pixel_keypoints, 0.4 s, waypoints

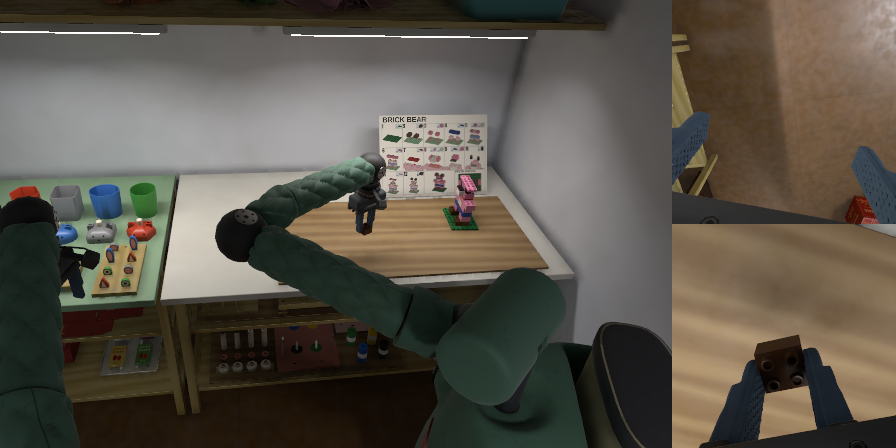R 87 8 1646, -6 81 58, -80 31 -52, 30. L -516 167 998, -6 81 58, -18 56 -81, 110. Base. Camera 1071, 6 -81 -58

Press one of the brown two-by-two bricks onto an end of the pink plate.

R574419518573467514563470521 L208558500 B500500500
